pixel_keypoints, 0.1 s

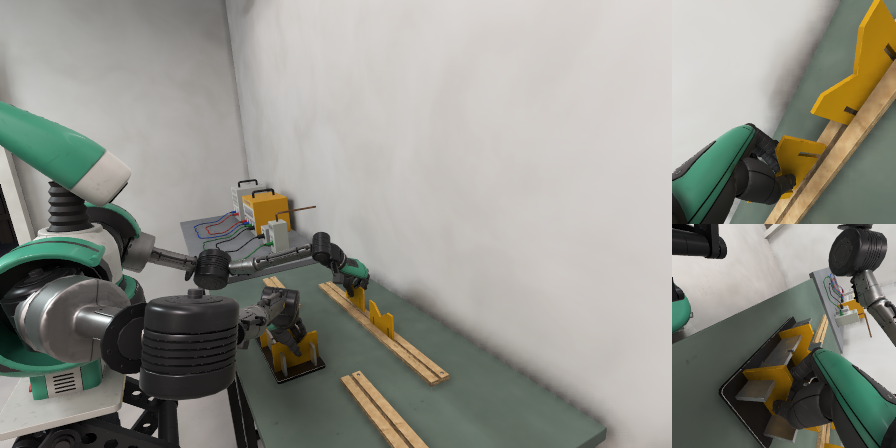R -100 301 881, 40 81 43, -57 -14 81, 1, tips 14 37 125, 18 54 126, 5 53 125, -13 49 122, -28 50 109. L 57 210 1123, -4 79 61, -96 14 -25, 1, tips 16 -39 124, 22 -55 126, 4 -54 125, -13 -52 121, -27 -51 110. Base. Camera 548, -8 -97 -25

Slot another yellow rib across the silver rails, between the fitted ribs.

R433633500461690497455682504t501499500i502501500m499501500r500501500l500500500 L514553493510596495514595492t501480492i498512496m501503498r501503499l500500500 B500500500
